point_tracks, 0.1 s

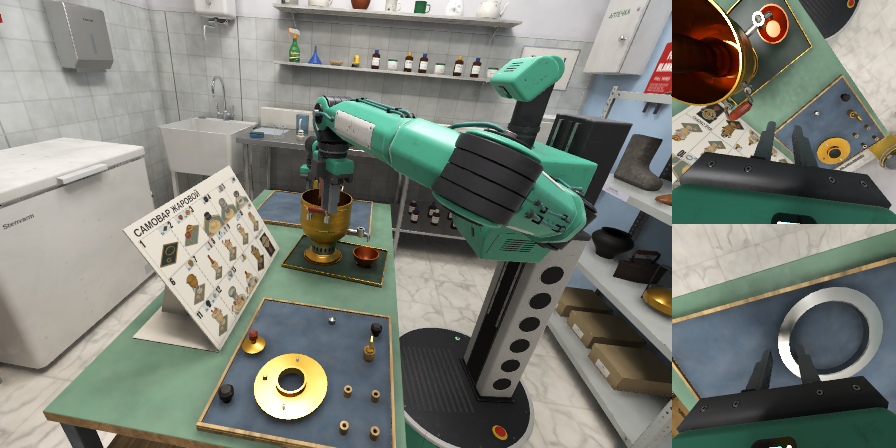R -98 -127 1350, -8 89 44, 98 16 -15, 34. L -16 -43 744, -8 90 42, 49 40 -77, 25. Base. Camera 541, 8 -89 -44
0: (313.6, 166.3, 1.298)
1: (306.3, 192.5, 1.354)
2: (318.4, 194.4, 1.346)
10: (331.7, 154.9, 0.693)
11: (332.7, 208.6, 0.726)
12: (323.7, 201.8, 0.762)
base: (0.000, 0.000, 0.000)

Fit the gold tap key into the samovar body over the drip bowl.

0: (313.6, 166.3, 1.297)
1: (306.2, 192.5, 1.354)
2: (318.4, 194.3, 1.346)
10: (336.3, 166.9, 0.674)
11: (340.3, 220.8, 0.712)
12: (326.0, 214.4, 0.739)
